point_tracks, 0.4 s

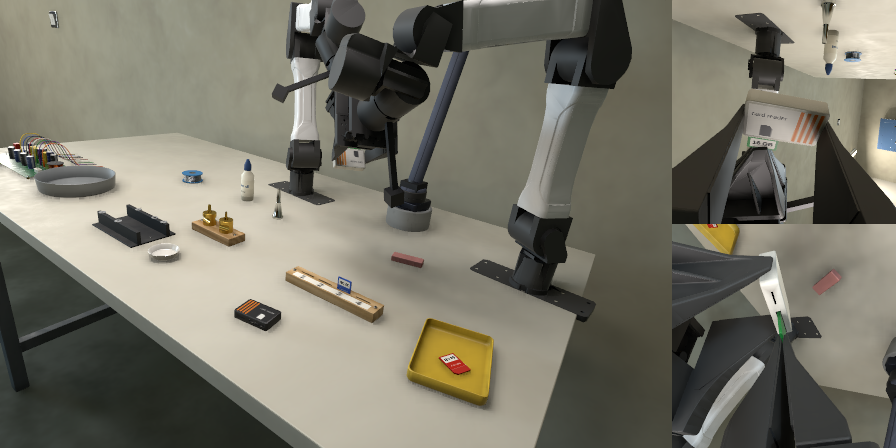R 28 -153 708, 40 91 -13, -35 28 89, 1. L 25 -112 684, -36 11 93, -93 -5 -36, 54. Camera 335, 10 -92 -37
0: (323.7, 75.4, 0.723)
1: (353.4, 132.1, 0.698)
2: (348.7, 137.9, 0.717)
10: (383.3, 134.0, 0.573)
11: (329.0, 154.1, 0.671)
12: (369.8, 158.8, 0.698)

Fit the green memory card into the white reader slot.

0: (323.8, 79.7, 0.723)
1: (353.5, 136.3, 0.697)
2: (349.1, 141.8, 0.715)
10: (383.4, 134.1, 0.573)
11: (331.9, 154.7, 0.673)
12: (367.1, 158.7, 0.696)
